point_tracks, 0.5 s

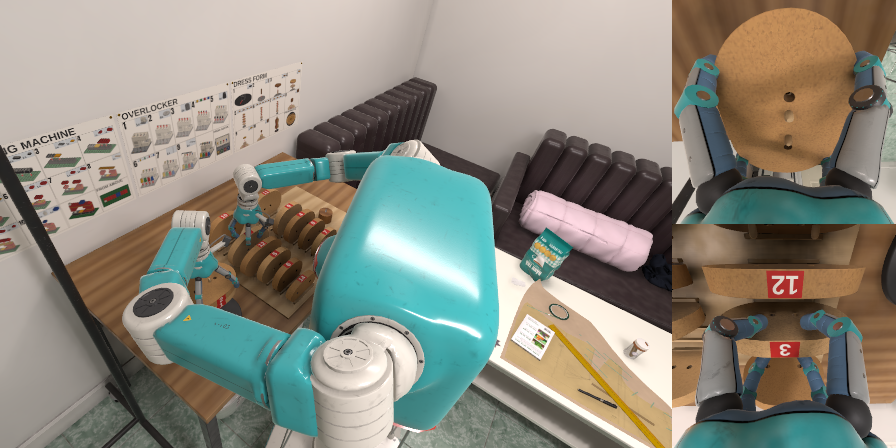R -280 36 1144, -14 76 64, -97 1 -23, 51, tips 0 -32 123, 32 0 123, 0 32 123, -32 0 123. L -343 165 930, -11 75 65, 98 -3 19, 126, tips 0 80 117, 77 0 119, 0 -75 119, -78 0 118. Base. Camera 917, 13 -75 -65
0: (246.8, 204.8, 1.067)
1: (258.7, 234.2, 1.152)
2: (235.9, 234.6, 1.136)
3: (0.000, -0.032, 0.123)
4: (0.032, 0.000, 0.123)
5: (0.000, 0.032, 0.123)
6: (-0.032, 0.000, 0.123)
10: (196.5, 254.2, 0.853)
11: (232.3, 284.7, 0.944)
12: (173.2, 288.0, 0.916)
13: (0.000, 0.080, 0.117)
14: (0.077, 0.000, 0.119)
15: (0.000, -0.075, 0.119)
16: (-0.078, 0.000, 0.118)
base: (0.000, 0.000, 0.000)

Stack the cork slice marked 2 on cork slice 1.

0: (246.9, 204.8, 1.067)
1: (257.6, 234.2, 1.151)
2: (237.1, 234.6, 1.136)
3: (0.000, -0.029, 0.123)
4: (0.028, 0.000, 0.123)
5: (0.000, 0.028, 0.123)
6: (-0.029, 0.000, 0.123)
10: (196.7, 254.8, 0.852)
11: (232.4, 285.2, 0.944)
12: (173.3, 288.5, 0.916)
13: (0.000, 0.059, 0.124)
14: (0.046, 0.002, 0.124)
15: (0.000, -0.045, 0.125)
16: (-0.046, 0.002, 0.125)
